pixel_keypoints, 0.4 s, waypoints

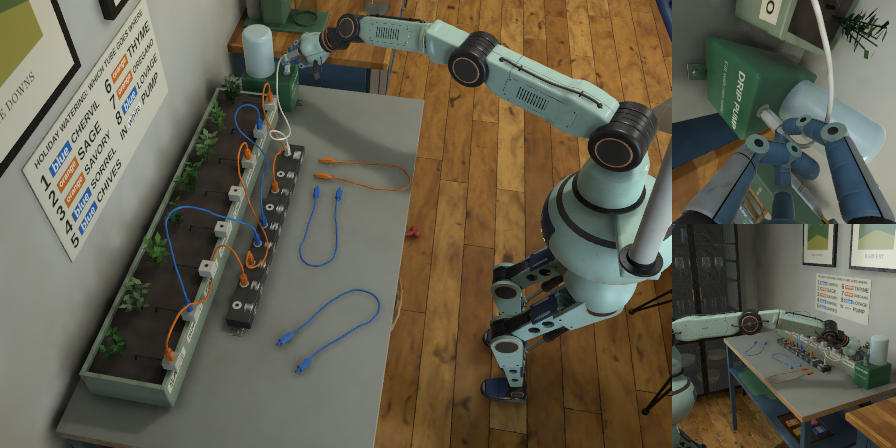R -140 -468 1811, -75 18 63, -55 -70 -45, 13, tips 0 26 103, 8 2 141, -8 2 142. Base. Camera 2072, 1 -64 -77

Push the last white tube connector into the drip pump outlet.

R481243509453270507448262511t500500499i487496492m513496492 B500500500
